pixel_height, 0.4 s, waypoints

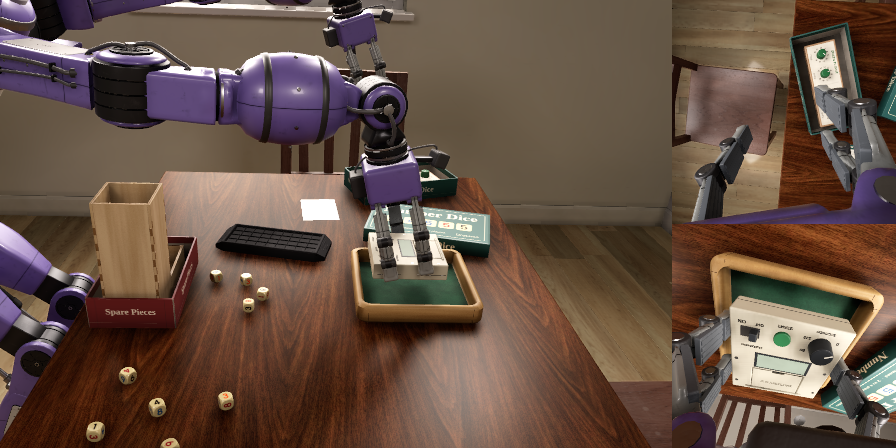R 124 461 872, 22 97 0, -3 0 100, 109. L 77 318 1396, 27 96 9, 32 0 -95, 80. Camera 532, 2 43 90, 100 -4 0

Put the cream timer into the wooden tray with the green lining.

R401266045500500500481 L364086215
